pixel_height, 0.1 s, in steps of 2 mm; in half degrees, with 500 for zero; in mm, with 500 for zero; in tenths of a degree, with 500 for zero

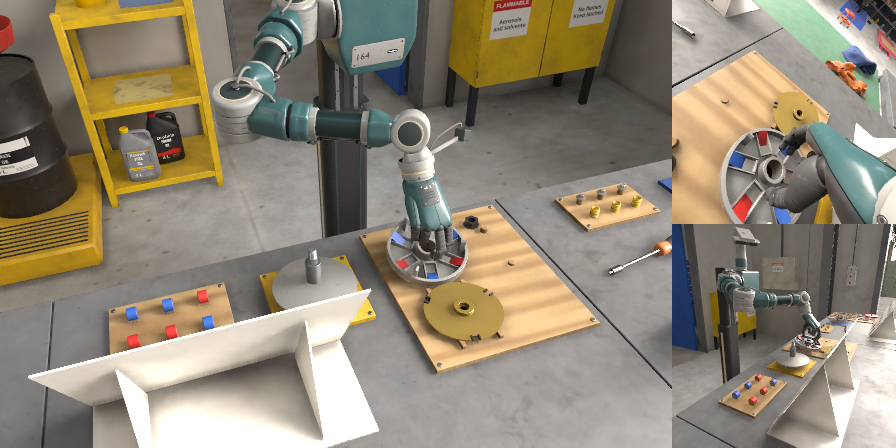R 161 731 884, -4 97 24, 36 24 -90, 56, tips 15 11 124, 24 82 126, 6 82 126, -10 40 66, -21 39 60. Base. Camera 1670, -2 62 79, 100 3 0

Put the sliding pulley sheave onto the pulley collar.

R428242461500500500488t500507500i500495500m500494500r500500499l500500499
